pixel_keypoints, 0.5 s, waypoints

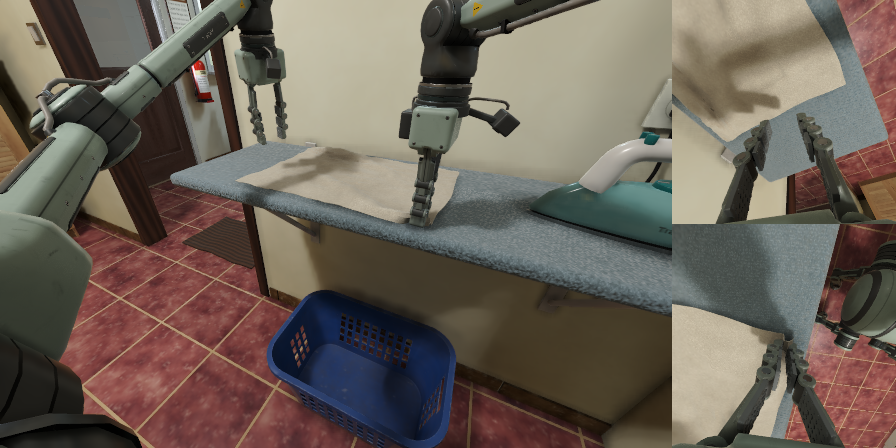R 136 -17 429, 0 85 53, -49 46 -74, 6. L -150 -212 613, -2 75 66, -76 42 -50, 40. Camera 1090, 0 -85 -53

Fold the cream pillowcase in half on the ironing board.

R597375510584481512579492504 L395291412396393380418382411
